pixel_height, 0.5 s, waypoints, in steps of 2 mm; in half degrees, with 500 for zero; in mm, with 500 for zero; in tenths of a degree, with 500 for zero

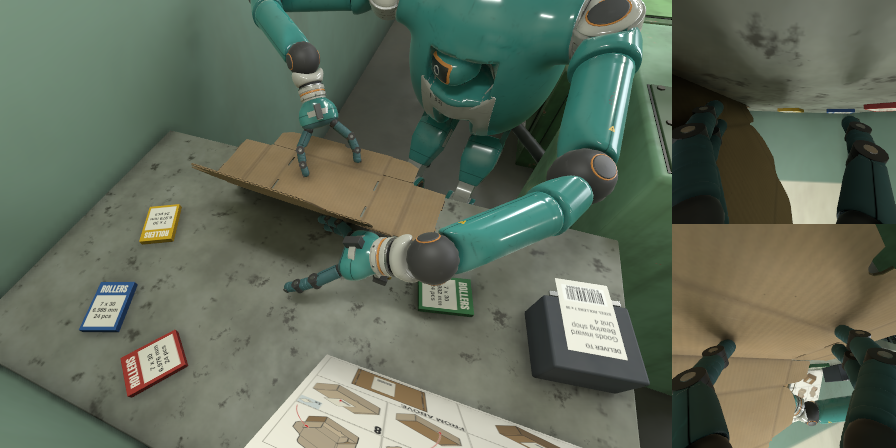R -40 556 572, 22 74 -63, 97 -8 25, 110, tips 0 -64 145, 12 63 147, -12 63 147. L -73 528 311, -80 48 35, -40 -1 -91, 126, tips 0 75 146, 12 -74 147, -12 -74 147. Base. Camera 1378, -4 81 58, 100 5 0

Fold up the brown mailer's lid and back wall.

R332167404504498493485t500508502i500500499m500500500 L312226434495478460500t500500500m500495498 B500500500
